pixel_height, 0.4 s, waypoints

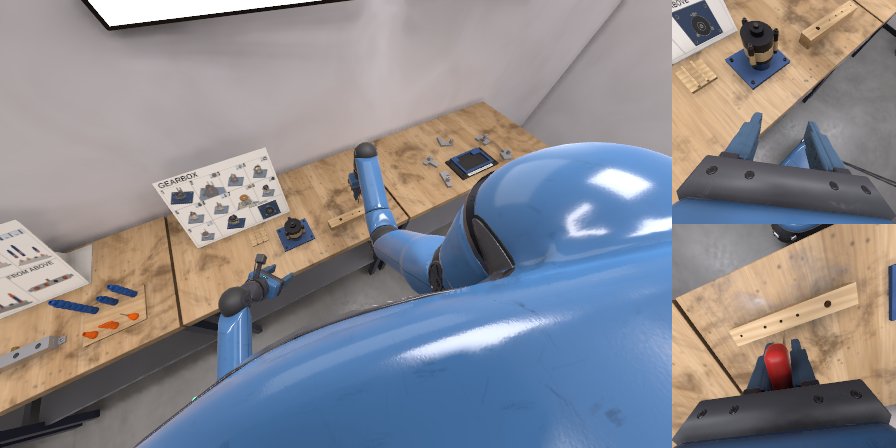R 98 748 582, 0 100 0, -96 0 -29, 22. L -187 745 245, 28 76 58, 91 0 -42, 60. Base. Camera 881, 0 86 51, 100 0 0

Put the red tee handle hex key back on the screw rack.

R377192115500482500479 L280272136 B500500500
